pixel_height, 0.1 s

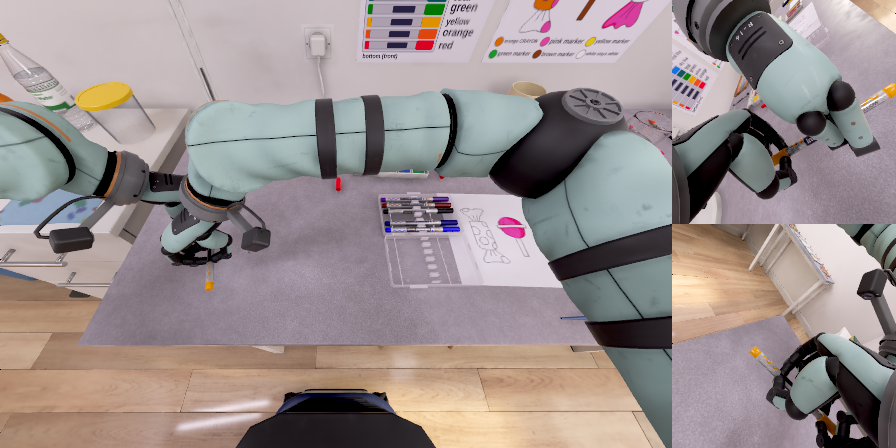R -187 314 140, 0 100 0, -96 0 -27, 0, tips 17 31 90, 16 46 92, 5 37 53. L -203 314 209, 0 100 1, -88 1 -48, 0, tips 11 -30 89, 16 -46 91, 5 -38 53. Base. Head 0 33. Camera 386, 0 84 55, 100 0 0

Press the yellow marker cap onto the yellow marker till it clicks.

R212257072500500500500t500521485i505478481m500500501 L214223071500500500501t508479487i505520483m500500500 B500500500
